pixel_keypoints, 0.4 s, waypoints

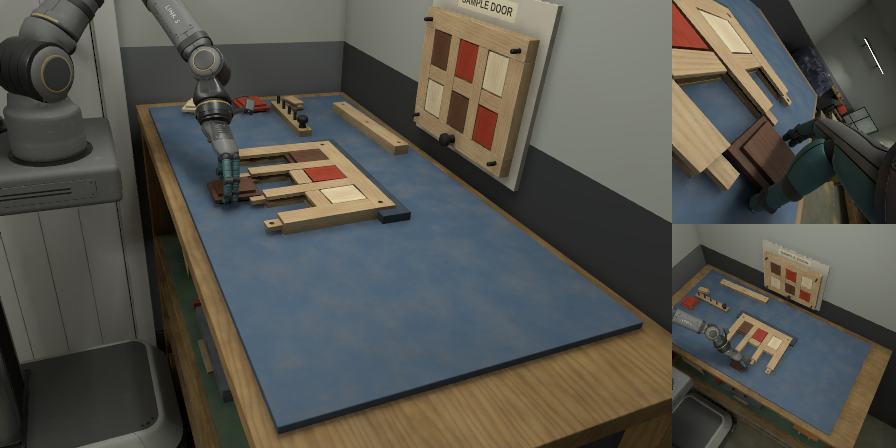R -197 -64 1004, -13 91 39, 40 41 -82, 79, tips 14 -6 104, 18 85 105, 3 86 105. Base. Camera 482, 6 -87 -49

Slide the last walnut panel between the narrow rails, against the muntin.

R356345476359440473370460460t499497499i500502499m500502500 B500500500
